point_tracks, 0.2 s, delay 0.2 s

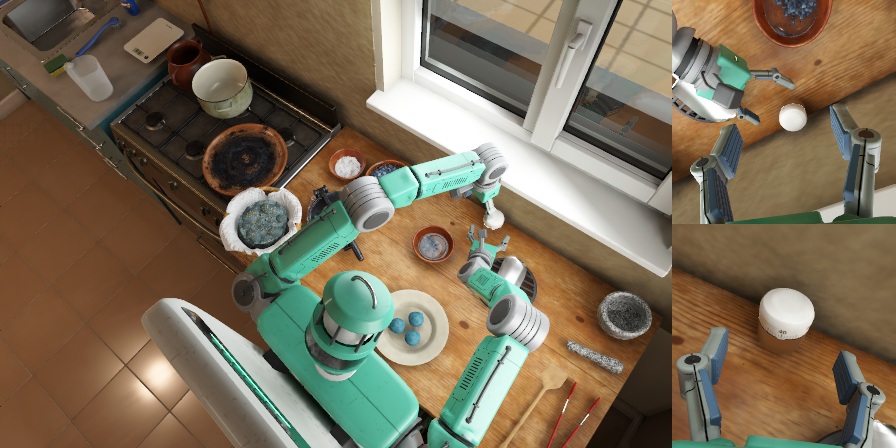R 476 30 1632, 40 -55 73, 91 30 -28, 92. L 401 -53 1486, 11 46 88, -52 -73 44, 80. Base. Camera 1556, -11 -46 -88
0: (480.5, 255.6, 1.544)
1: (470.4, 227.2, 1.648)
2: (506.3, 238.4, 1.617)
10: (482.8, 181.7, 1.381)
11: (465.8, 191.7, 1.509)
12: (488.4, 216.9, 1.464)
base: (0.000, 0.000, 0.000)

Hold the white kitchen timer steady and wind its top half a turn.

0: (483.5, 246.9, 1.584)
1: (476.0, 220.5, 1.685)
2: (506.1, 229.7, 1.658)
10: (482.8, 181.6, 1.381)
11: (465.8, 191.7, 1.509)
12: (488.4, 216.9, 1.464)
